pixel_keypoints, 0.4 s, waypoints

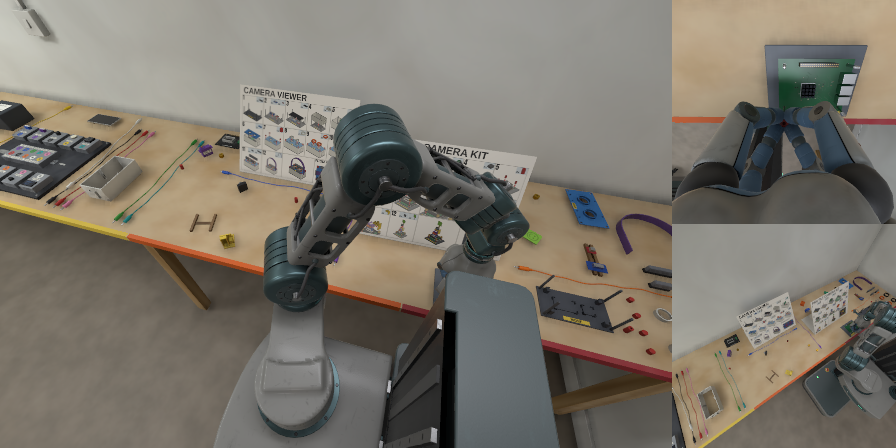R 286 158 707, 0 63 77, 50 67 -55, 7, tips 0 -13 157, 13 0 157, 0 13 157, -13 0 156. Base. Head -74 50. Camera 720, 0 -64 -77

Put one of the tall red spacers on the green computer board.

R631559511611592507617602513t500505498i492500496m500492496r507500497 B500500500
